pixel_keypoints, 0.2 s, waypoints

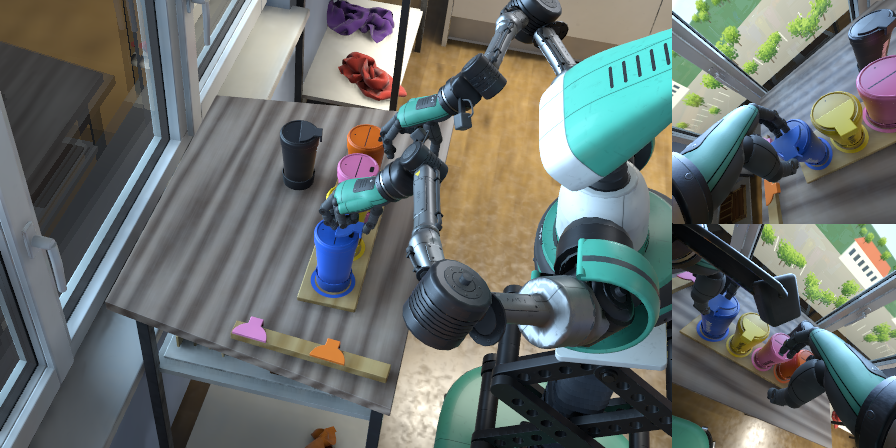R 142 -133 1660, -5 69 72, -97 -21 13, 58, tips 15 10 124, 23 84 125, 6 84 125, -10 40 66, -21 39 59. L 27 0 1596, -10 68 73, 97 23 -8, 41, tips 15 -19 124, 24 -74 125, 6 -75 125, -10 -42 56, -22 -42 51. Base. Camera 1333, 5 -69 -72

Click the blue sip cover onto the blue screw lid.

R582311505597393504553380505t500500500i500501501m500501501r500500500l500500500 L521432502526507502501498502t501486497i498508498m500507498r500500501l501500501 B500500500
